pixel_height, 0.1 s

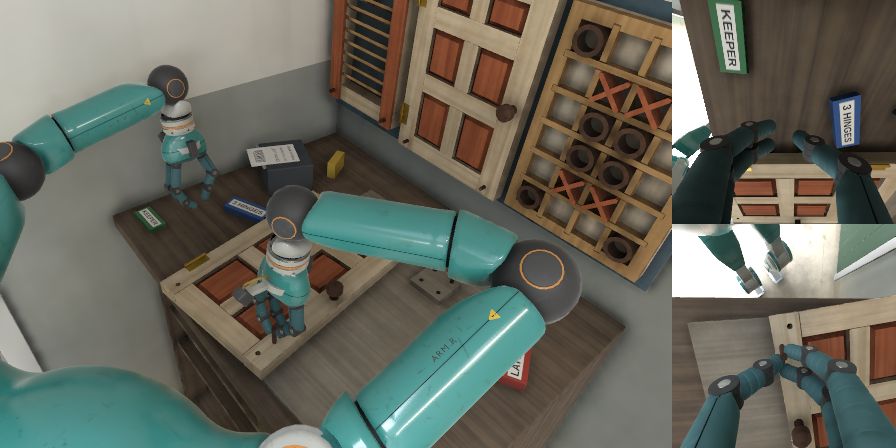R -53 648 507, -10 99 0, -68 -7 73, 0, tips 0 -8 145, 12 8 147, -12 2 144. L -250 657 840, 14 98 -16, 72 1 69, 18, tips 0 18 146, 12 -17 147, -12 -17 147. Base. Camera 742, 4 65 76, 100 -6 0

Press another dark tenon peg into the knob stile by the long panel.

R263331091500500501500t500507496i500490496m500498498 L196196084500500500501t500500500i500500500m500501500 B500500500
